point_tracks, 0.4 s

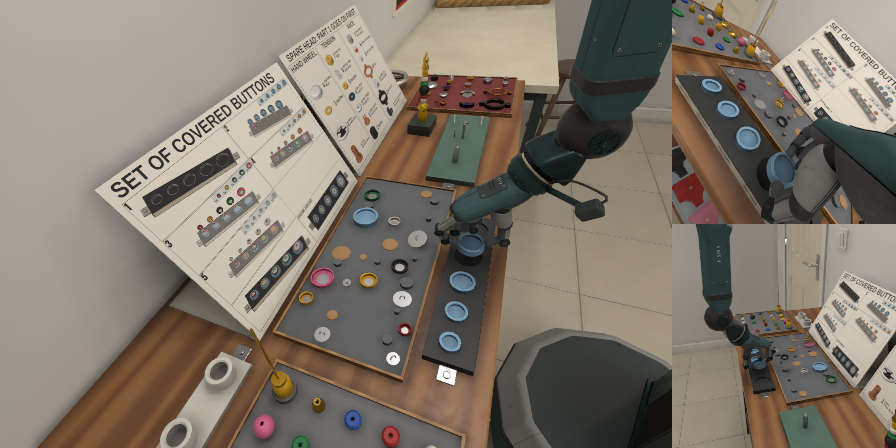R 225 38 571, 10 73 68, -98 -3 18, 24, tips 16 19 107, 16 73 108, 6 44 67. Camera 474, -12 -72 -68
0: (482.6, 189.0, 0.489)
1: (482.6, 246.2, 0.567)
2: (454.8, 245.1, 0.574)
3: (0.016, 0.019, 0.107)
4: (0.016, 0.073, 0.108)
5: (0.006, 0.044, 0.067)

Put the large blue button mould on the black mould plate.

0: (479.3, 199.3, 0.502)
1: (479.7, 255.3, 0.577)
2: (454.6, 253.9, 0.585)
3: (0.016, 0.021, 0.106)
4: (0.016, 0.071, 0.107)
